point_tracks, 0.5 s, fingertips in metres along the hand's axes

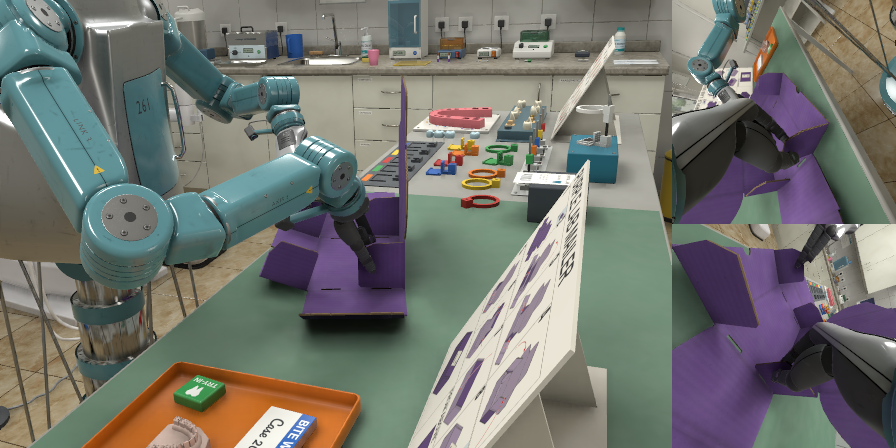R 53 61 1030, 40 87 30, 6 -35 94, 0, tips 15 39 124, 17 51 125, 7 44 63. L -55 -45 1244, 39 87 31, 3 -35 94, 6, tips 15 -31 124, 16 -62 125, 6 -44 74. Base. Camera 1300, -5 -94 -34
0: (338.8, 194.8, 0.994)
1: (368.8, 264.3, 1.020)
2: (368.9, 259.2, 1.039)
3 thumb: (0.015, 0.039, 0.124)
4 index: (0.017, 0.051, 0.125)
5 middle: (0.007, 0.044, 0.063)
10: (280.2, 142.2, 1.207)
11: (306.7, 197.1, 1.257)
12: (305.7, 201.4, 1.232)
13 thumb: (0.015, -0.031, 0.124)
14 index: (0.016, -0.062, 0.125)
15 middle: (0.006, -0.044, 0.074)
base: (0.000, 0.000, 0.000)

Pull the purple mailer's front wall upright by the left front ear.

0: (339.7, 197.3, 0.995)
1: (368.9, 267.0, 1.021)
2: (369.0, 261.9, 1.040)
3 thumb: (0.019, 0.067, 0.111)
4 index: (0.023, 0.023, 0.111)
10: (281.3, 145.8, 1.205)
11: (307.8, 201.1, 1.252)
12: (307.0, 204.5, 1.232)
13 thumb: (0.015, -0.040, 0.125)
14 index: (0.017, -0.053, 0.125)
